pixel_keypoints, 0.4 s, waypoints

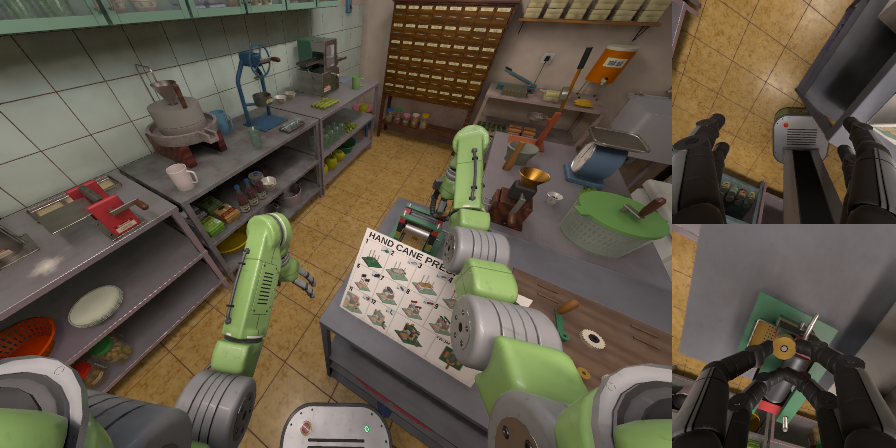R 351 -36 765, 0 69 72, -9 72 -69, 18, tips 18 -16 145, 18 18 145, -18 3 146, -18 -5 146. L -144 192 666, 0 69 72, 100 1 -1, 126, tips 18 74 147, 18 -74 147, -18 -74 147, -18 74 147. Base. Camera 701, 0 -69 -72

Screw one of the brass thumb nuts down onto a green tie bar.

R615436514605477501599481524t500531482i500458471m500457463r500542465 L444561499475595499427594500 B500501500
